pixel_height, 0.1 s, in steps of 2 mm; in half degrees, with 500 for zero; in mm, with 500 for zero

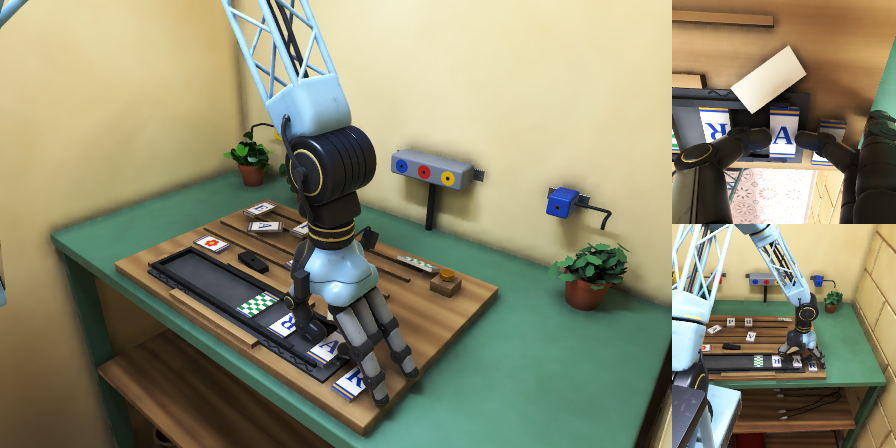R -3 475 557, 1 100 0, 76 0 -65, 27, tips 0 -27 158, 30 112 167, 0 23 160, -30 106 170. Camera 1330, 0 45 89, 100 -1 0

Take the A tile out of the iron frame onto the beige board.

R331341431500500500485t500503499i500502498m500496498r500500500
